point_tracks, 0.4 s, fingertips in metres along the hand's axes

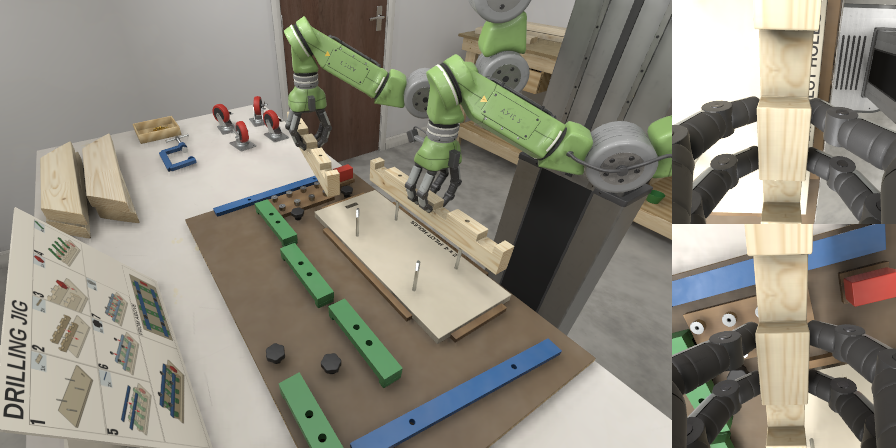R -71 -222 1025, 1 80 60, 95 -20 25, 23, tips 18 -20 145, 18 19 146, -18 19 146, -18 -20 146. L 207 -52 834, 1 80 61, 85 -32 41, 23, tips 18 19 145, 18 -20 145, -18 -20 145, -18 19 145. Base. Camera 1481, -1 -79 -61
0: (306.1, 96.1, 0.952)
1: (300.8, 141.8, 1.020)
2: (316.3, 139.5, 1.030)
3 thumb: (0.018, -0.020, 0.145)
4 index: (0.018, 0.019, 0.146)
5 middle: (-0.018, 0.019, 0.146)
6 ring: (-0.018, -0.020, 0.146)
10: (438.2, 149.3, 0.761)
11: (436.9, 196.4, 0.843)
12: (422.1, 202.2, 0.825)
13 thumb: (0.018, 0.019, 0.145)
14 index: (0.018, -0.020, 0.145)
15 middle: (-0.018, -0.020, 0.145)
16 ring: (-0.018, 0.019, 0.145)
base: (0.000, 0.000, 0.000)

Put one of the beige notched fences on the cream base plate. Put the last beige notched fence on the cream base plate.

0: (306.1, 95.6, 0.952)
1: (303.5, 141.0, 1.021)
2: (313.7, 139.4, 1.028)
3 thumb: (0.018, 0.009, 0.130)
4 index: (0.018, -0.021, 0.121)
5 middle: (-0.018, -0.021, 0.121)
6 ring: (-0.018, 0.021, 0.121)
10: (437.2, 155.7, 0.770)
11: (433.5, 202.8, 0.849)
12: (423.9, 206.6, 0.837)
13 thumb: (0.018, -0.009, 0.130)
14 index: (0.018, 0.020, 0.121)
15 middle: (-0.018, 0.020, 0.121)
16 ring: (-0.018, -0.019, 0.122)
